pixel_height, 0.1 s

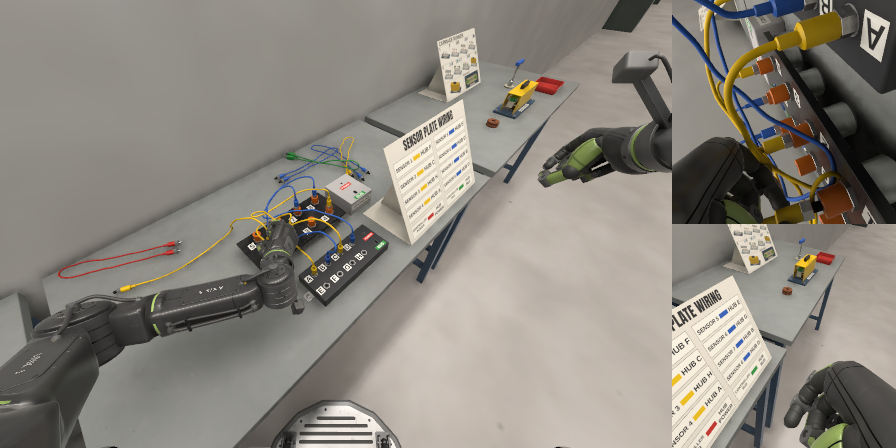R 360 280 367, -37 88 29, 63 1 77, 11, tips 17 29 106, 17 65 108, 6 44 74, -10 40 66, -22 39 60. L -179 517 417, -72 41 56, -61 0 -79, 2, tips 17 -34 106, 18 -57 109, 6 -45 63, -10 -43 56, -22 -42 51. Base. Head 0 48. Camera 620, 0 74 67, 100 0 0

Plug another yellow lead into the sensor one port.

R539174340t500500500i500500500m500500500r500500500l500500500 L266237101500500500498t502488494i503513492m501500500r500500500l501501501 B500500500 E500500
